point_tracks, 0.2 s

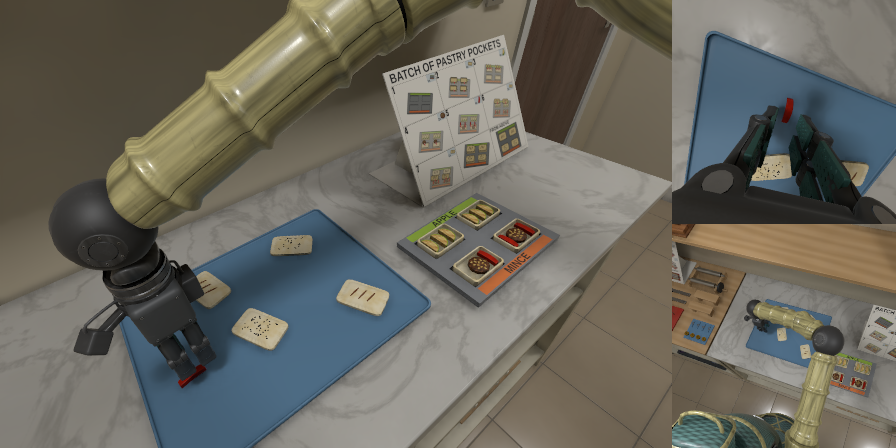R -204 176 482, 6 76 65, -65 -46 60, 27. Base. Camera 499, -6 -76 -65
0: (153.0, 295.5, 0.404)
1: (194.7, 361.2, 0.468)
2: (181.2, 338.2, 0.496)
base: (0.000, 0.000, 0.000)

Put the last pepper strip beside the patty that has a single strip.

0: (144.1, 302.5, 0.405)
1: (186.5, 366.7, 0.470)
2: (172.1, 344.3, 0.497)
